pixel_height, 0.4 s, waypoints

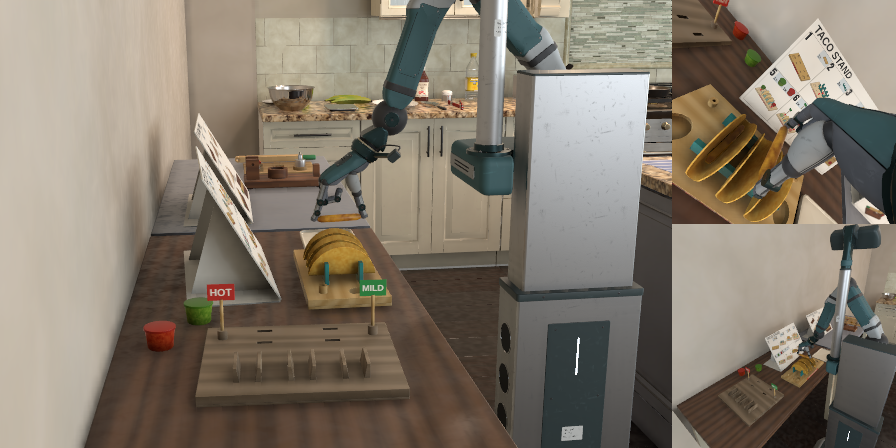R 1 443 1821, -1 100 7, -98 0 -17, 66, tips 15 -10 124, 15 99 126, 6 43 68. Base. Camera 597, 0 25 97, 100 1 0

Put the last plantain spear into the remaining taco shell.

R336229118500501504485t500506502i500500500m500500500
